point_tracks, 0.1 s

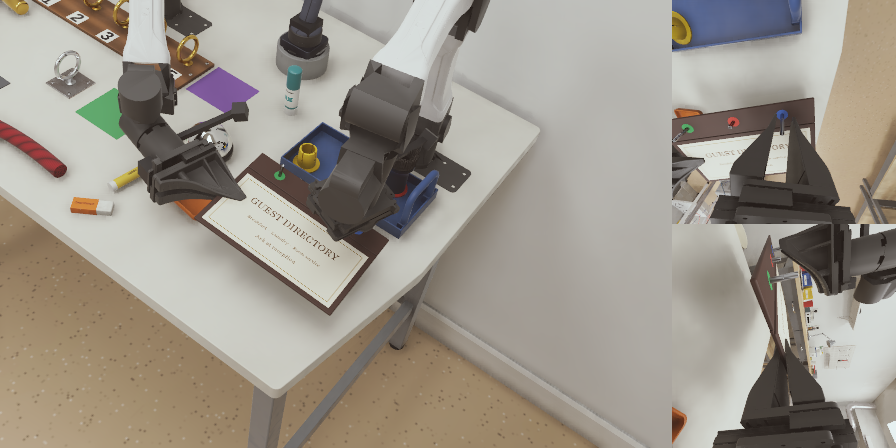R -138 -41 1044, 64 71 -30, 23 -55 -80, 4. L 41 -6 1037, -22 56 80, 57 74 -36, 20. Camera 884, 13 -64 -75
0: (188.6, 137.1, 1.080)
1: (236.4, 198.9, 1.053)
2: (238.4, 189.3, 1.034)
10: (387.5, 166.2, 0.940)
11: (372.2, 229.4, 1.030)
12: (355.7, 208.6, 1.044)

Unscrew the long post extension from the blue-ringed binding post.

0: (188.6, 137.1, 1.080)
1: (236.5, 198.1, 1.052)
2: (238.3, 190.0, 1.036)
10: (387.7, 165.9, 0.939)
11: (366.2, 230.6, 1.024)
12: (360.9, 207.4, 1.045)
